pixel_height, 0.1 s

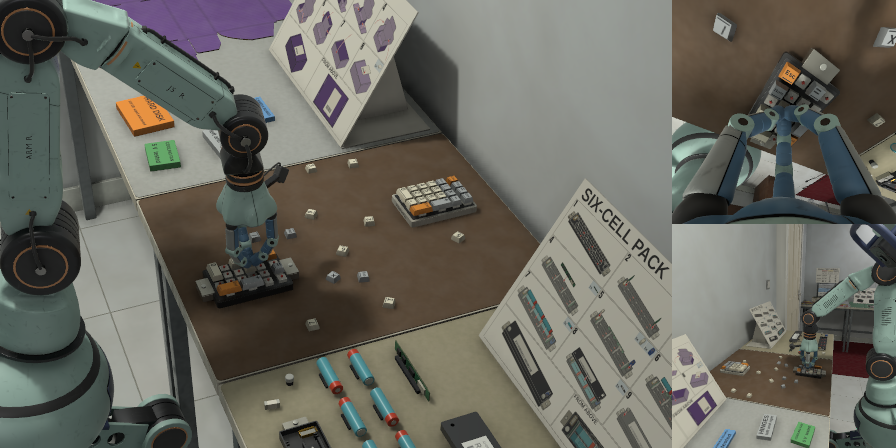R -133 1153 1423, 1 100 -1, 42 -1 -91, 0, tips 0 -7 147, 6 4 147, -7 4 147. Base. Camera 1199, 0 61 80, 100 -1 0

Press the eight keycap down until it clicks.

R249259039500500500517t500523486i474484479m527485478 B500500500
